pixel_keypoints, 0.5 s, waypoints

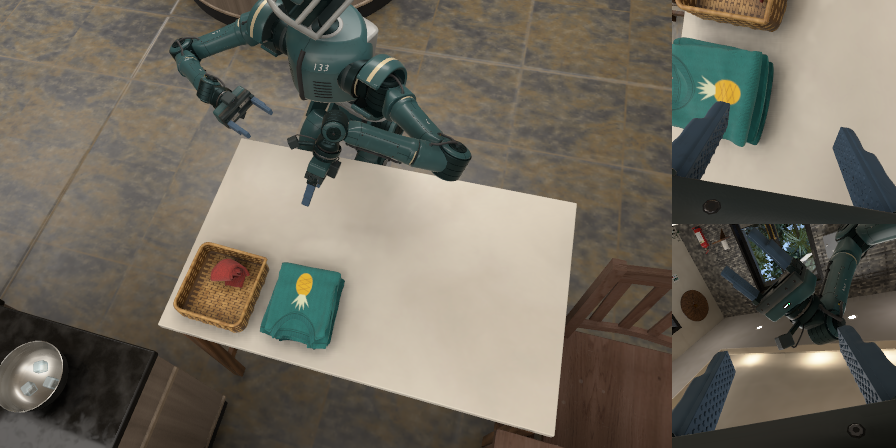R -216 -279 1412, 74 53 -42, 64 -74 20, 80. L -63 -85 1355, -29 70 65, 29 -58 76, 80. Base. Camera 1407, -8 -46 -88

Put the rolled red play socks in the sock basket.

done
